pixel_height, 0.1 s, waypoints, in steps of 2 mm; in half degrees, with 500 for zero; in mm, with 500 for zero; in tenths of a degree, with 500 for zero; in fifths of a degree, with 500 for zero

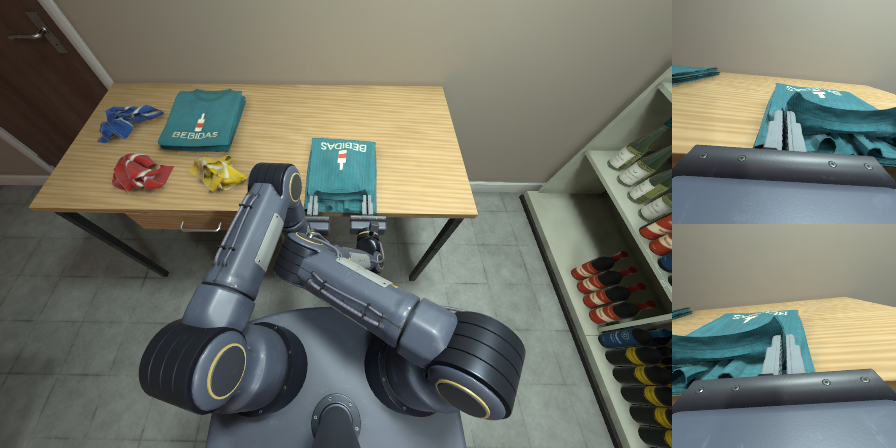R 103 753 522, 2 -5 100, 100 0 -2, 5. L -74 753 519, 2 -4 100, 100 0 -2, 4. Base. Head 0 60. Camera 1590, 0 87 49, 100 0 0

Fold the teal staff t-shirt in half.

R366200417515500499501 L312201418515500500496 B501500500 E502500
